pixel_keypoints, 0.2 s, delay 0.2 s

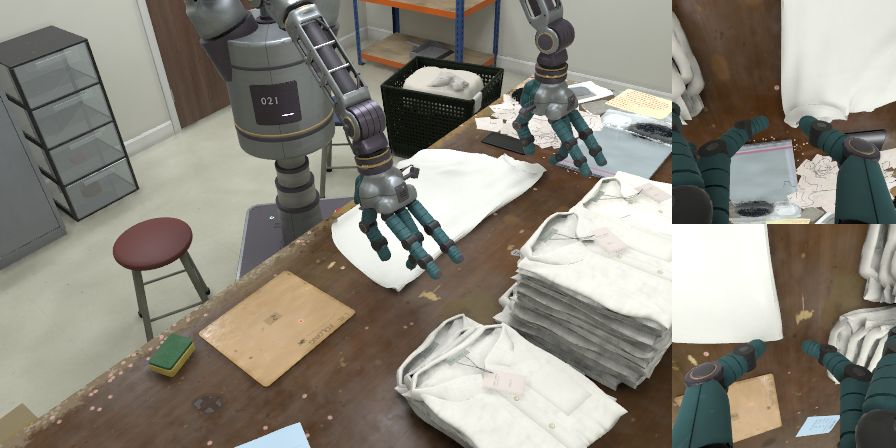R 149 76 1527, 25 88 41, 61 18 -77, 63, tips 0 -47 232, 37 165 206, 0 44 235, -37 165 206. L 605 -211 1837, 10 79 60, -64 -41 65, 52, tips 0 42 232, 37 -164 207, 0 -39 235, -37 -164 207. Camera 1851, -10 -80 -60

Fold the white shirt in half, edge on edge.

R549479500547538502573550498t500501500i500500500m500500500r500500500 L708336500691383501715398498t500500500i500500500m500500500r500499499
